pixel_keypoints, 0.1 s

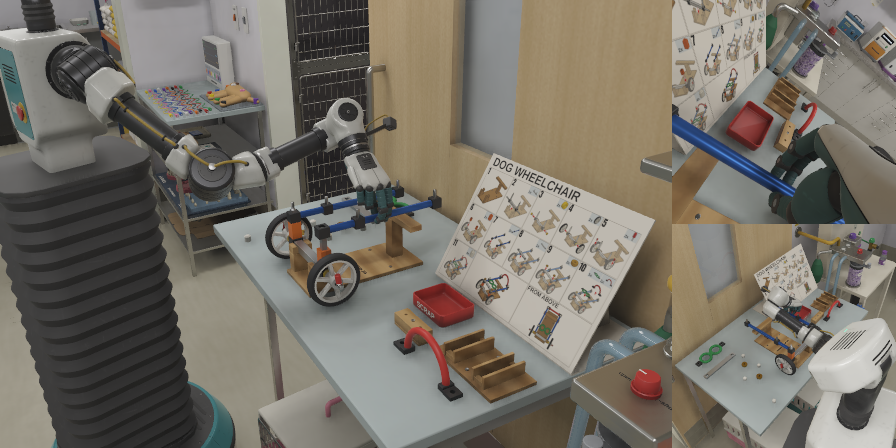R 92 -20 1384, 8 91 41, 41 34 -85, 11, tips 14 34 124, 24 59 125, 6 60 125, -10 43 56, -22 42 51. Base. Camera 734, -5 -91 -42

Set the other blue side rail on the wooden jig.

R539408500540484496544488503t502515495i498492497m500493497r500500500l500500500 B500500500
